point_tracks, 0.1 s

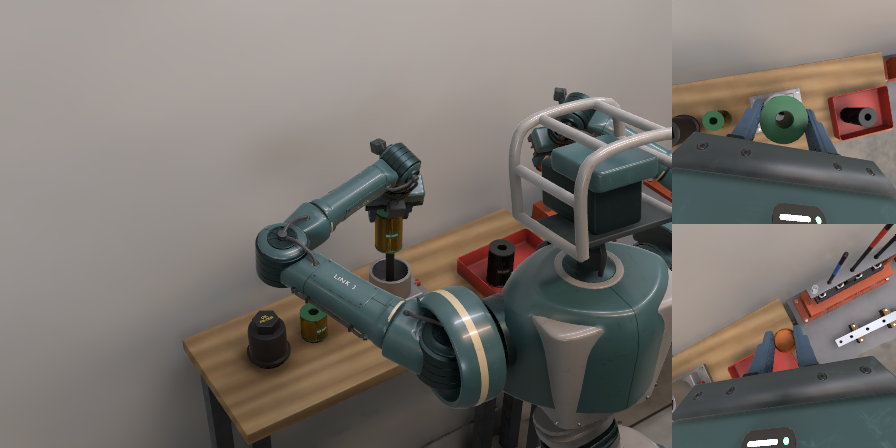R 448 -139 2109, -10 38 92, 97 -18 19, 26. L 104 -20 1940, -5 42 91, 99 -11 10, 55. Base. Camera 1404, -3 -79 -61
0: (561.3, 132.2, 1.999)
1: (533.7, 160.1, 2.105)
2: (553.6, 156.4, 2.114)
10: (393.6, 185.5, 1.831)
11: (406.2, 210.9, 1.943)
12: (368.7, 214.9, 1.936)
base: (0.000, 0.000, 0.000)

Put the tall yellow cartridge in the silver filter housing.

0: (561.2, 132.1, 1.998)
1: (539.2, 158.9, 2.107)
2: (547.9, 157.3, 2.110)
10: (394.6, 187.9, 1.839)
11: (406.0, 212.8, 1.952)
12: (371.7, 216.1, 1.946)
